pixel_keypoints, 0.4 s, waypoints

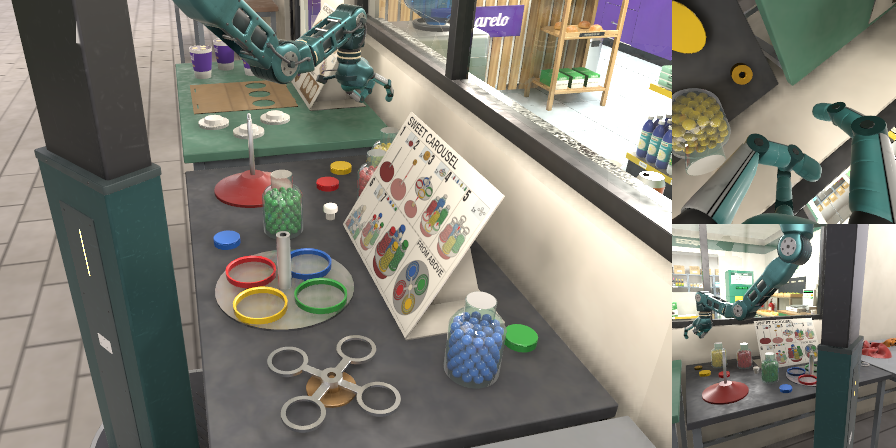R 95 -331 1663, 43 46 78, 54 -82 18, 65, tips 0 29 107, 40 23 152, -40 23 152. Base. Camera 706, 1 -87 -49

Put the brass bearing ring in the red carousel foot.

R515348538524405536541366536t500500499i500500500m500500500 B500500500
